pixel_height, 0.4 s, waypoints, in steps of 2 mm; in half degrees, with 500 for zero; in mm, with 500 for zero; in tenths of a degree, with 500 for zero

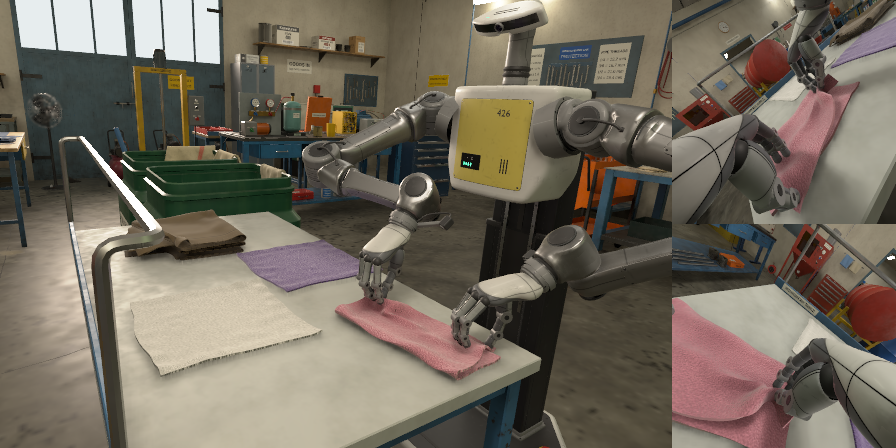R 114 387 865, 0 100 0, -79 0 -61, 0, tips 18 49 132, 27 64 136, 7 63 135, -11 56 131. L 277 411 740, -23 97 -4, 96 23 17, 46, tips 13 -19 135, 25 -81 136, 6 -81 135, -11 -81 131. Base. Camera 1236, 1 26 96, 100 -4 0

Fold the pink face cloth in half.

R381293424t503528485i495479491m499488494r500501500 L480341411500504500504t499504500i500500500m500500500r500500500 B500500500
